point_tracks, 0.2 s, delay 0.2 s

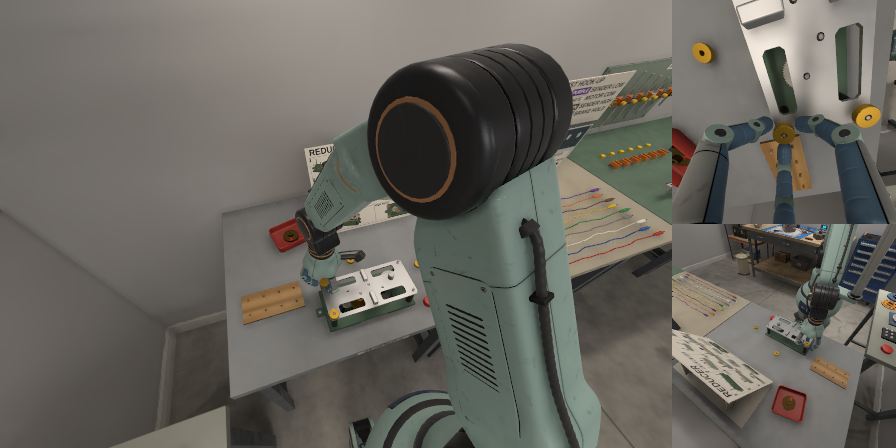R -32 156 698, 0 65 76, -45 68 -59, 30, tips 0 -23 146, 20 11 147, -20 12 146. Base. Camera 715, 0 -65 -76
0: (321.3, 255.9, 0.607)
1: (327.4, 273.3, 0.712)
2: (318.6, 288.2, 0.683)
3: (0.000, -0.023, 0.146)
4: (0.020, 0.011, 0.147)
5: (-0.020, 0.012, 0.146)
base: (0.000, 0.000, 0.000)

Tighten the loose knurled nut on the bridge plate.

0: (321.3, 256.0, 0.607)
1: (320.8, 274.7, 0.709)
2: (325.6, 286.7, 0.686)
3: (0.000, -0.016, 0.147)
4: (0.014, 0.008, 0.147)
5: (-0.015, 0.009, 0.146)
